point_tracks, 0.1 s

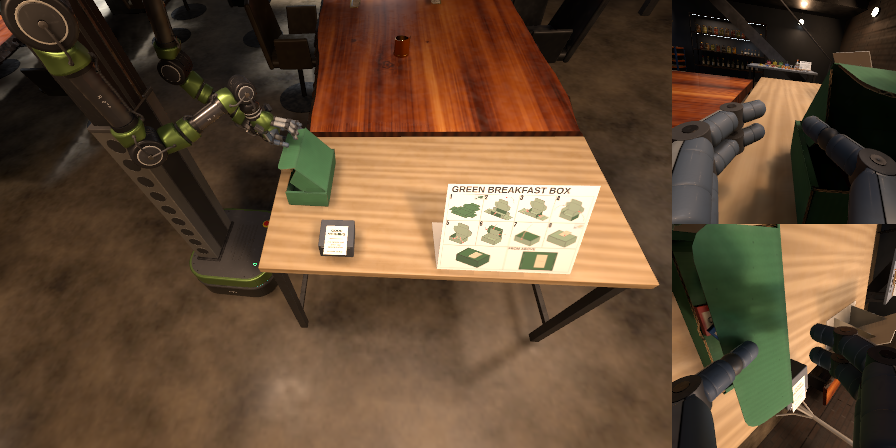R -169 -310 1192, 78 41 46, 61 -39 -69, 45, tips 0 -32 145, 12 31 146, -12 30 146. L -158 -384 1342, 98 2 -19, -13 81 -58, 33, tips 0 25 145, 12 -24 147, -12 -24 146. Base. Camera 1817, -7 -56 -82
0: (259.8, 120.1, 1.136)
1: (284.5, 143.4, 1.214)
2: (293.6, 133.3, 1.169)
3: (0.000, -0.032, 0.145)
4: (0.012, 0.031, 0.146)
5: (-0.012, 0.030, 0.146)
10: (269.4, 131.0, 1.365)
11: (295.5, 134.2, 1.327)
12: (298.0, 126.1, 1.357)
13: (0.000, 0.025, 0.145)
14: (0.012, -0.024, 0.147)
15: (-0.012, -0.024, 0.146)
base: (0.000, 0.000, 0.000)

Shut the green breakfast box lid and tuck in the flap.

0: (260.0, 120.2, 1.136)
1: (284.6, 143.6, 1.215)
2: (293.9, 133.3, 1.169)
3: (0.000, -0.033, 0.145)
5: (-0.012, 0.029, 0.146)
10: (280.7, 123.2, 1.373)
11: (307.7, 127.3, 1.344)
12: (309.6, 119.7, 1.375)
